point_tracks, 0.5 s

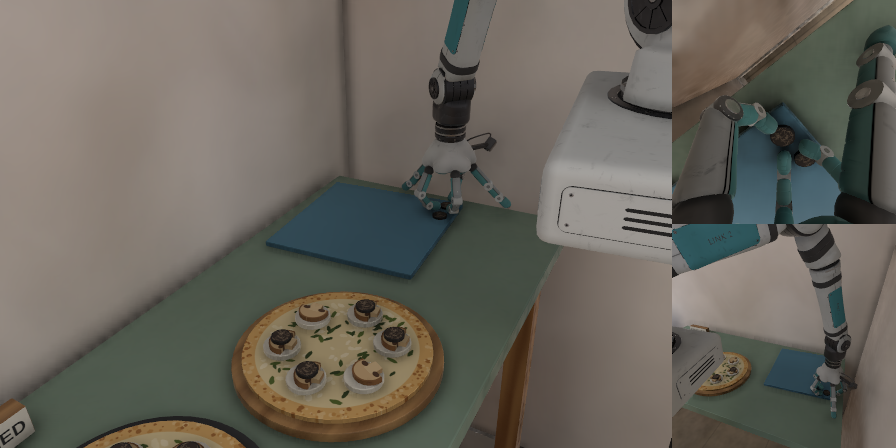R 230 -37 1232, 5 88 47, -50 42 -75, 36, tips 0 -26 132, 112 -36 130, 15 21 132, -15 21 132, -109 -35 133. Base. Camera 574, -5 -88 -47
0: (448.5, 150.6, 1.176)
1: (451.0, 199.8, 1.253)
2: (441.2, 210.6, 1.211)
3: (0.000, -0.026, 0.132)
4: (0.112, -0.036, 0.130)
5: (0.015, 0.021, 0.132)
6: (-0.015, 0.021, 0.132)
7: (-0.109, -0.035, 0.133)
base: (0.000, 0.000, 0.000)

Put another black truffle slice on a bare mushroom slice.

0: (448.1, 153.5, 1.179)
1: (449.9, 203.0, 1.253)
2: (441.4, 212.5, 1.216)
3: (0.000, -0.021, 0.133)
4: (0.113, -0.037, 0.129)
5: (0.012, 0.017, 0.133)
6: (-0.013, 0.017, 0.133)
7: (-0.113, -0.036, 0.129)
